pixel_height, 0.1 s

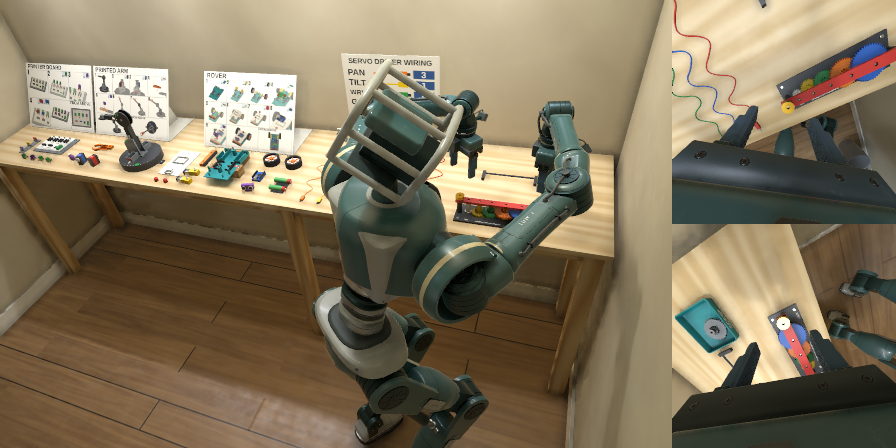R 463 901 1120, -1 100 -1, -57 -1 -82, 70. L 255 902 1224, 0 100 1, 47 1 -88, 70. Base. Camera 1067, -9 66 75, 99 14 0

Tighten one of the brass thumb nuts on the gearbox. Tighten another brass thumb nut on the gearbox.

done
